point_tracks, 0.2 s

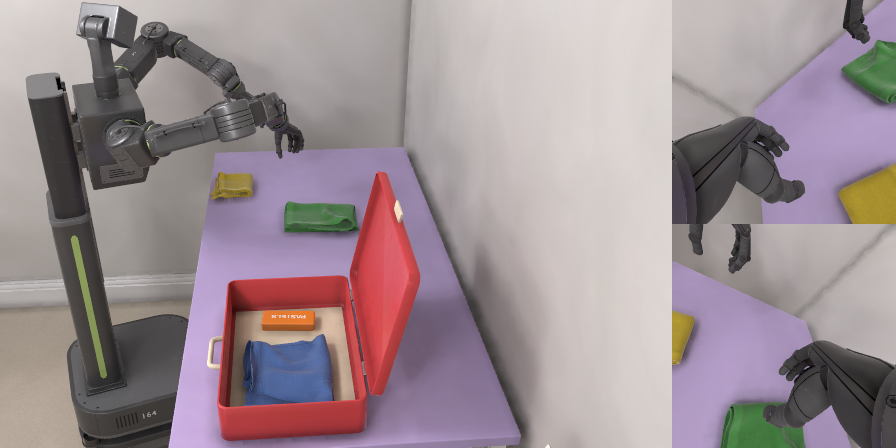R -154 -221 2133, -2 88 48, 54 -40 74, 42, tips 12 12 104, 17 66 105, 3 67 105, -11 67 102, -23 69 92. L -275 -331 2318, -4 87 49, -97 8 -21, 41, tips 13 -12 104, 17 -66 105, 3 -67 105, -11 -67 102, -24 -68 92. Base. Camera 1097, 0 -86 -51
0: (284.1, 113.7, 2.075)
1: (278.9, 154.2, 2.110)
2: (290.8, 147.7, 2.156)
3: (0.012, 0.012, 0.104)
4: (0.017, 0.066, 0.105)
5: (0.003, 0.067, 0.105)
6: (-0.011, 0.067, 0.102)
7: (-0.023, 0.069, 0.092)
10: (251.9, 89.1, 2.259)
11: (243.4, 124.2, 2.311)
12: (261.8, 123.3, 2.324)
13: (0.013, -0.012, 0.104)
14: (0.017, -0.066, 0.105)
15: (0.003, -0.067, 0.105)
16: (-0.011, -0.067, 0.102)
17: (-0.024, -0.068, 0.092)
base: (0.000, 0.000, 0.000)

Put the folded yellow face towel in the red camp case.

0: (284.9, 113.8, 2.076)
1: (279.8, 154.3, 2.111)
2: (291.5, 147.8, 2.157)
5: (0.003, 0.066, 0.105)
6: (-0.010, 0.066, 0.102)
7: (-0.023, 0.068, 0.092)
10: (251.6, 89.6, 2.259)
11: (243.1, 124.7, 2.311)
12: (261.5, 123.9, 2.324)
14: (0.017, -0.067, 0.105)
